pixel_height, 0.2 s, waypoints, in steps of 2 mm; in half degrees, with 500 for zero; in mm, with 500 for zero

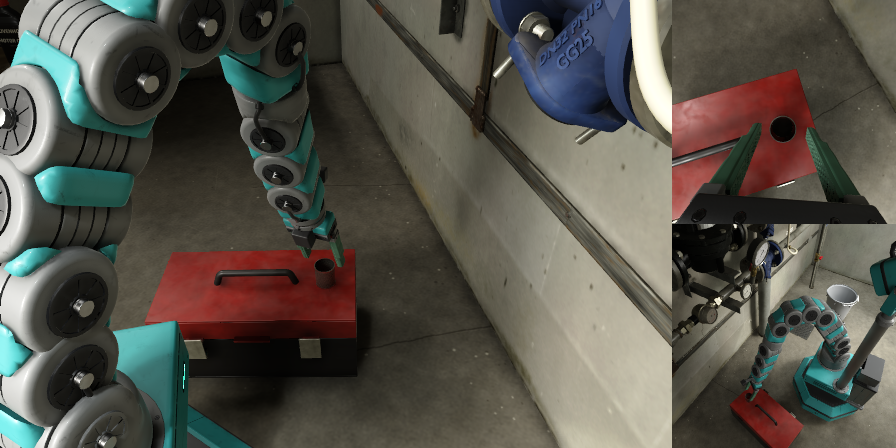R -52 675 755, 13 94 30, 92 0 -40, 60. Camera 926, -3 62 78, 100 4 0

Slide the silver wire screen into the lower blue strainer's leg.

R323256124500500500500
